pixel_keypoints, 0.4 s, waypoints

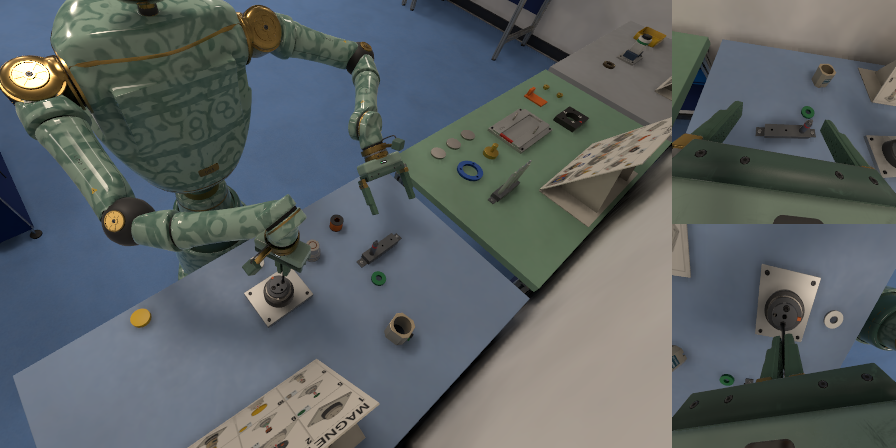R -122 105 804, -10 56 82, -90 -41 17, 4. L 150 -57 905, 36 93 10, -86 37 -36, 110. Base. Camera 855, 10 -56 -82

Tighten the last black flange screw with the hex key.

R447529499450571497447563501 L540402500 B500500500
